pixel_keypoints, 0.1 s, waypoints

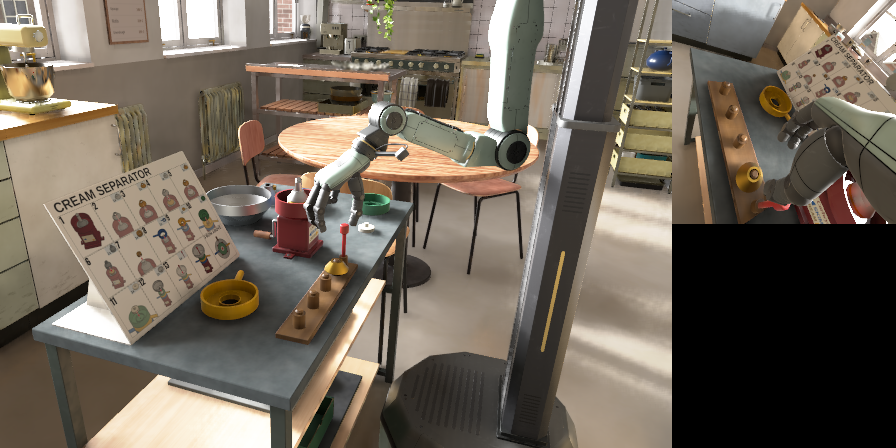R 2 -7 1207, -4 92 39, -92 12 -38, 62, tips 20 16 149, 31 97 150, 8 97 150, -14 48 80. Base. Camera 599, 3 -93 -38

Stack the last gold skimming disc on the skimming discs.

R501460520516527521483536517t500499500i500500500m500500500r500501499 B500500500
